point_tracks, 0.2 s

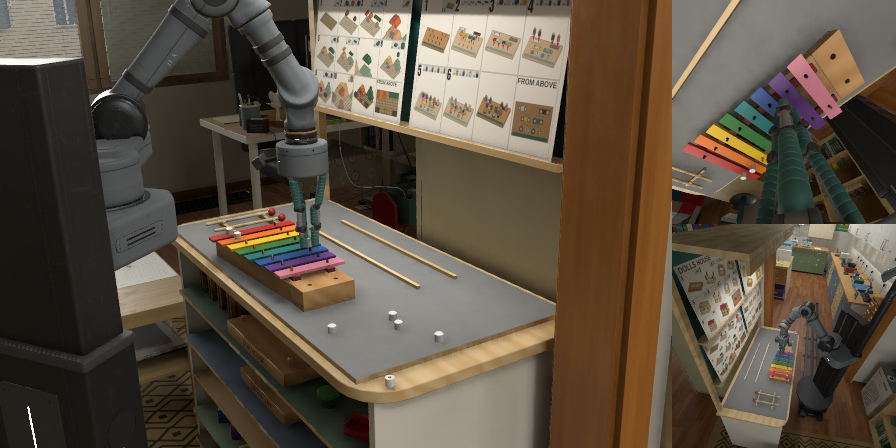R -57 30 1505, 5 95 30, 49 24 -84, 13. Base. Camera 586, -4 -95 -31
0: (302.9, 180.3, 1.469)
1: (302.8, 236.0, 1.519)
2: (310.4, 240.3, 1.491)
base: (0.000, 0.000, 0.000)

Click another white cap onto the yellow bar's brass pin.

0: (281.7, 177.6, 1.497)
1: (282.4, 232.8, 1.544)
2: (288.3, 236.2, 1.521)
